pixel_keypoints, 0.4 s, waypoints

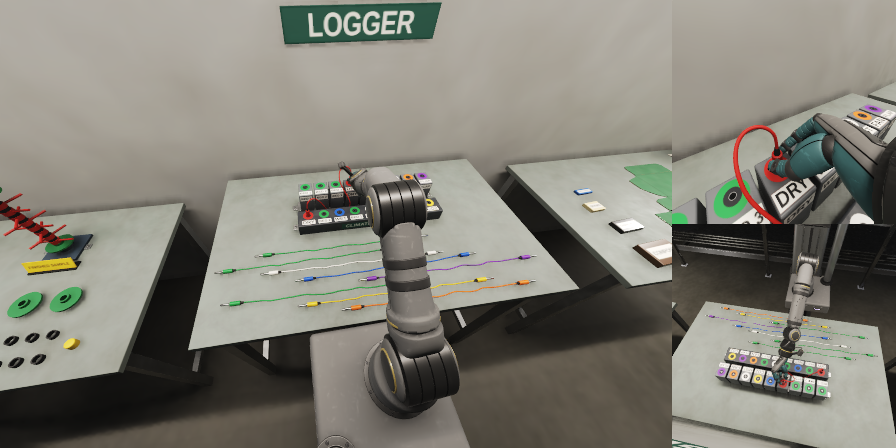R 59 -177 890, -49 6 87, 72 -53 44, 2, tips 13 29 105, 13 51 106, 6 37 62. Base. Camera 1546, 0 -64 -77

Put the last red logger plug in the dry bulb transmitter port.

R533419500513432503515430497t502518493i504480492m500500495 B500500500
